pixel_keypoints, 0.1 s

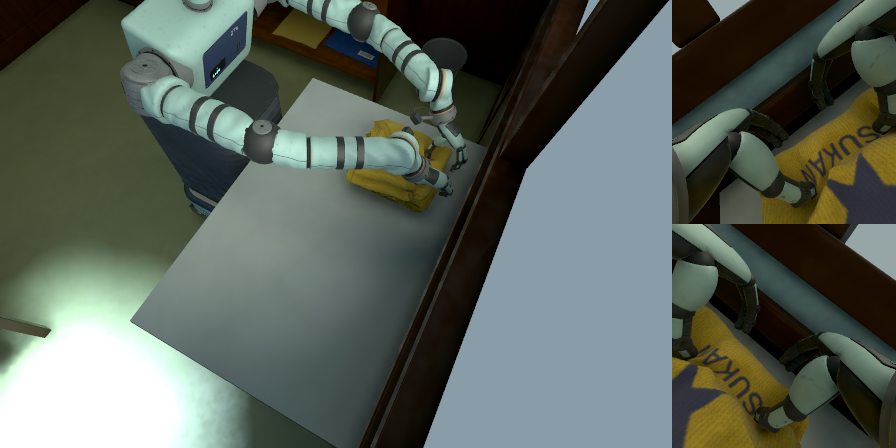R 244 -98 961, 9 19 98, 93 33 -15, 57, tips 12 2 103, 18 72 105, 4 71 106. L 284 -166 994, -15 61 78, -84 -50 22, 58, tips 15 -1 103, 17 -72 105, 3 -71 105. Base. Camera 912, 1 -42 -91

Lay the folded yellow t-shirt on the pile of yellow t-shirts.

R602419501578435501609450500t500498500i500500500m500500500 L623351500591395501619417499t500502500i500502500m500500500 B500500500
